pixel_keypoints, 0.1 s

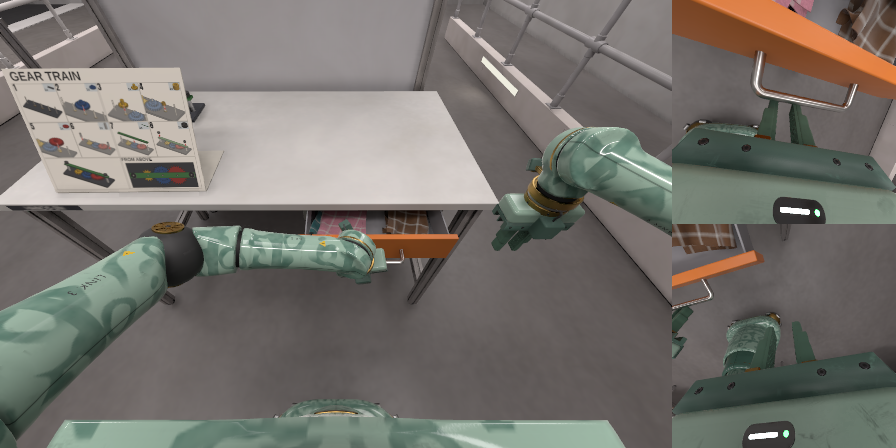R 345 40 498, 2 62 78, 100 0 -2, 24. L 81 118 650, 25 29 92, 96 -17 -20, 17. Base. Head 0 52. Camera 1348, 0 -62 -79

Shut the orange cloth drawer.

R706467501657528500679528500 L521541525537551520521555522 B500500500
